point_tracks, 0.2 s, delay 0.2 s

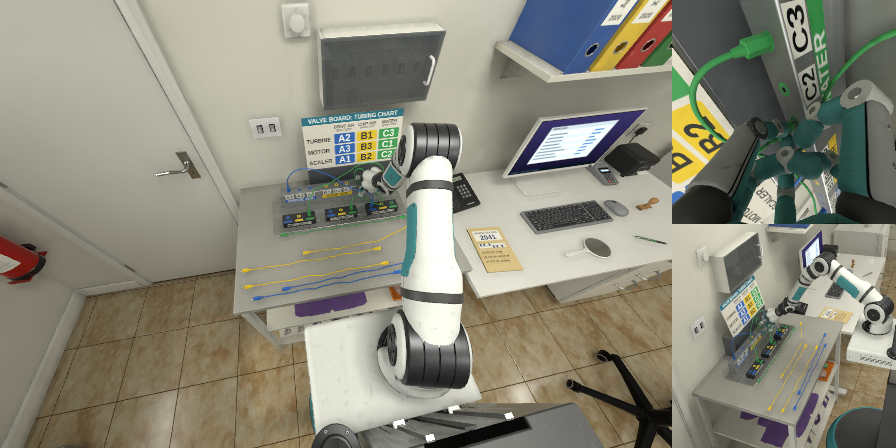R 131 -206 1112, -24 -23 94, -88 46 -11, 14, tips 0 -3 144, 26 -8 108, 16 22 108, -6 14 146, 20 7 93. Base. Camera 1732, 0 -59 -81
0: (374.2, 179.3, 0.998)
1: (367.1, 175.9, 1.113)
2: (360.6, 179.2, 1.110)
3: (0.000, -0.003, 0.144)
4: (0.026, -0.008, 0.108)
5: (0.016, 0.022, 0.108)
6: (-0.006, 0.014, 0.146)
7: (0.020, 0.007, 0.093)
base: (0.000, 0.000, 0.000)

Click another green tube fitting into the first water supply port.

0: (371.8, 181.8, 1.004)
1: (366.4, 177.9, 1.119)
2: (359.9, 181.3, 1.118)
3: (0.000, 0.013, 0.131)
4: (0.026, -0.008, 0.109)
6: (0.001, -0.004, 0.135)
7: (0.020, 0.007, 0.094)
